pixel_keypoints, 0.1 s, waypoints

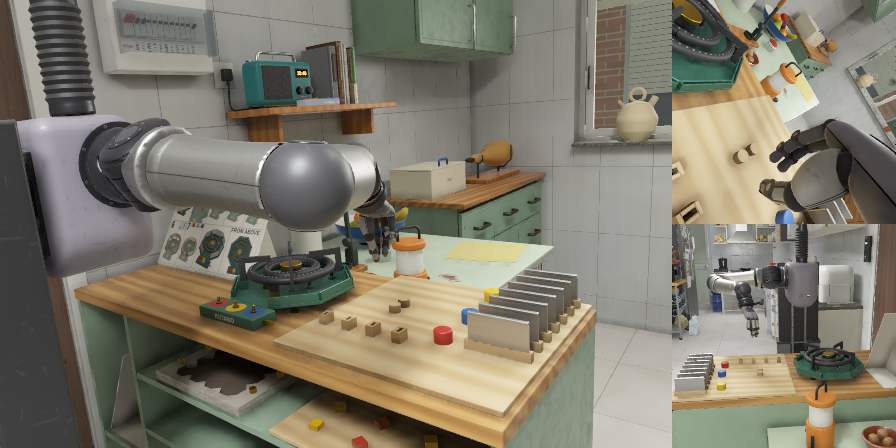R 76 51 918, 14 96 25, 38 -29 88, 17, tips 12 25 105, 20 55 106, 5 54 105, -8 34 55. Base. Camera 390, -8 -98 -20

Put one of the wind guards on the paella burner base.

R617466383617581386627567391t500499500i500500500m500500500r500500499 B500500500
